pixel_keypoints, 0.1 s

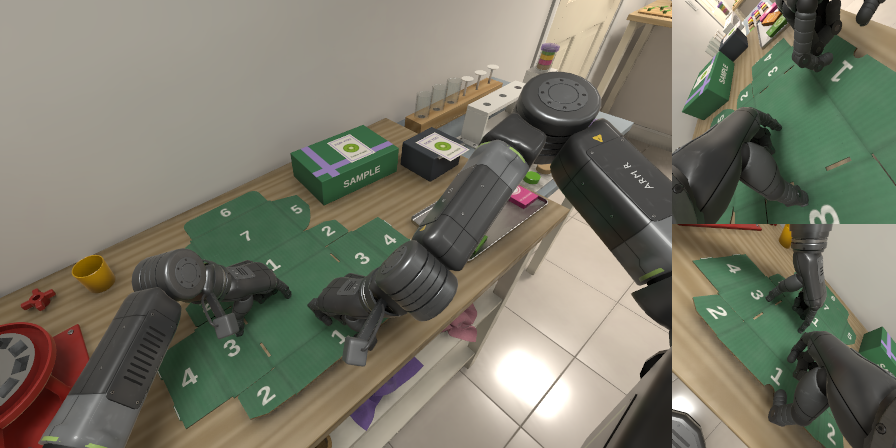R 13 180 578, 8 73 67, -81 -35 47, 26, tips 16 19 106, 16 78 108, 6 43 74, -10 40 66, -22 39 60. L -133 163 658, 3 70 71, -72 51 -47, 67, tips 15 9 123, 15 -101 125, 6 -43 74, -10 -40 66, -21 -39 60. Base. Camera 585, -4 -71 -70

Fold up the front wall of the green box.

R519605506531677515504655510t501497501i500500500m500500500r500500499l500500500 L421584525415659521446625512t505496501i506513503m500500500l500500500 B500500500
